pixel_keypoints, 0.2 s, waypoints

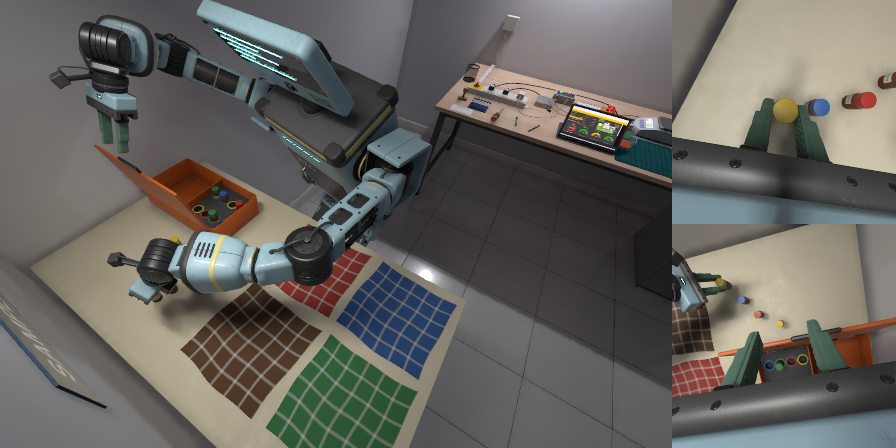R -525 -193 729, -26 84 48, -84 -44 32, 50. L -472 168 786, -52 45 72, 31 -69 65, 24. Base. Camera 831, 6 -67 -74

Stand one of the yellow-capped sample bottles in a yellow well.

R275299500 L348541506345559502335576509 B500500500
